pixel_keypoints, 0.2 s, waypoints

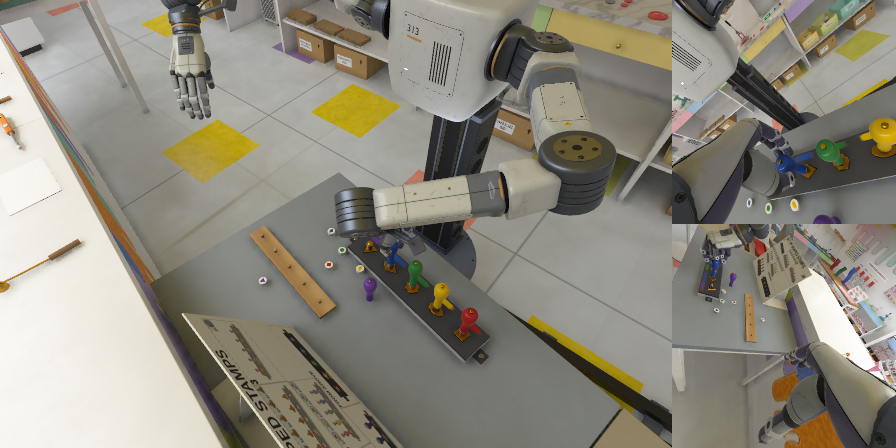R -300 -295 942, 5 63 77, 7 77 -64, 96, tips 15 -12 123, 21 106 124, 4 106 125, -13 107 122, -28 104 102. L 118 46 832, 4 63 78, -61 63 -48, 19, tips 15 -29 124, 24 -62 125, 6 -65 125, -10 -43 56, -22 -42 51. Base. Camera 1638, -5 -63 -77

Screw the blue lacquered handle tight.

R355237500r500500500 L559475501550536508561529493t500485496i499506498m500507497r500500500l500500500 B500500500
